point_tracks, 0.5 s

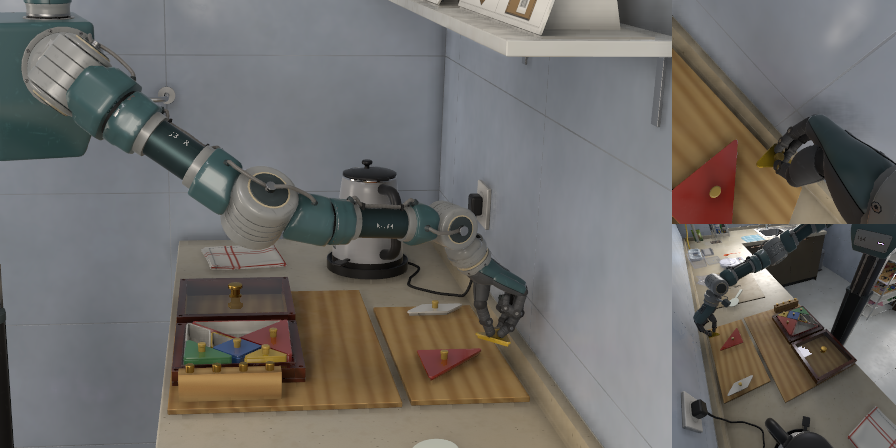R 270 176 1809, -1 96 27, 93 -9 35, 4, tips 15 37 124, 24 59 125, 6 52 125, -10 42 56, -22 42 51. Base. Camera 744, 2 -96 -27
0: (498.9, 259.5, 1.777)
1: (489.0, 328.2, 1.805)
2: (501.4, 326.4, 1.813)
3: (0.015, 0.037, 0.124)
4: (0.024, 0.059, 0.125)
5: (0.006, 0.052, 0.125)
6: (-0.010, 0.042, 0.056)
7: (-0.022, 0.042, 0.051)
base: (0.000, 0.000, 0.000)

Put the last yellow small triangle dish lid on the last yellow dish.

0: (437.3, 249.7, 1.780)
1: (426.8, 318.1, 1.809)
2: (438.2, 317.7, 1.813)
3: (0.015, 0.046, 0.121)
4: (0.022, 0.052, 0.123)
5: (0.006, 0.050, 0.123)
6: (-0.011, 0.042, 0.056)
